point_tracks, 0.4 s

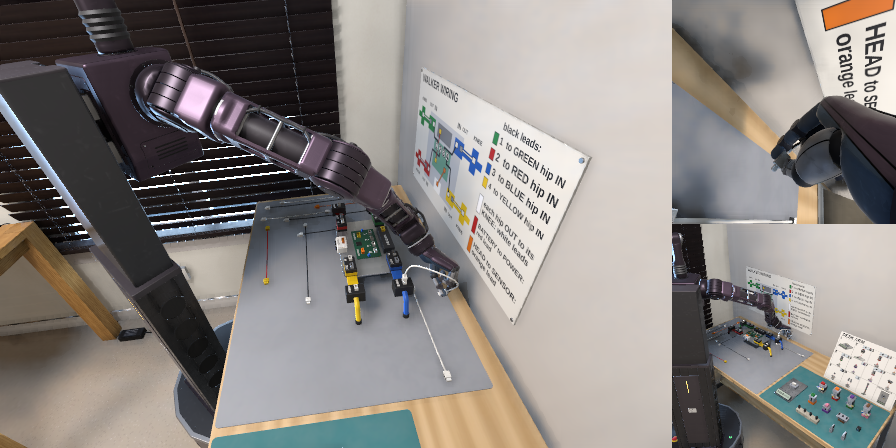R 263 166 744, 3 99 11, 96 1 -29, 0, tips 1 38 101, 16 43 103, 6 38 53, -8 36 47, -18 35 43. Base. Camera 646, -8 -80 -60
0: (443.6, 242.5, 0.731)
1: (438.6, 290.7, 0.747)
2: (447.3, 291.3, 0.741)
3: (0.001, 0.038, 0.101)
4: (0.016, 0.043, 0.103)
5: (0.006, 0.038, 0.053)
6: (-0.008, 0.036, 0.047)
7: (-0.018, 0.035, 0.043)
base: (0.000, 0.000, 0.000)

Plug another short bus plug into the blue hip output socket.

0: (443.5, 242.5, 0.731)
1: (438.5, 290.7, 0.747)
2: (447.2, 291.3, 0.742)
3: (0.013, 0.046, 0.100)
4: (0.015, 0.037, 0.101)
